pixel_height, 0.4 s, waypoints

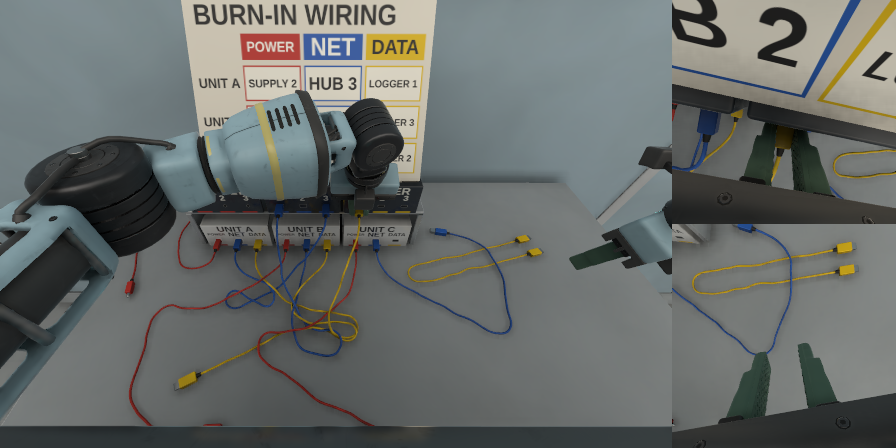R 384 347 247, -11 95 30, 94 0 34, 28. L 47 400 404, 0 96 29, 100 0 0, 16. Base. Head 0 48. Camera 548, 0 74 67, 100 0 0

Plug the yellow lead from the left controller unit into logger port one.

R589256199500500500500 L358206148503500499484 B500500500
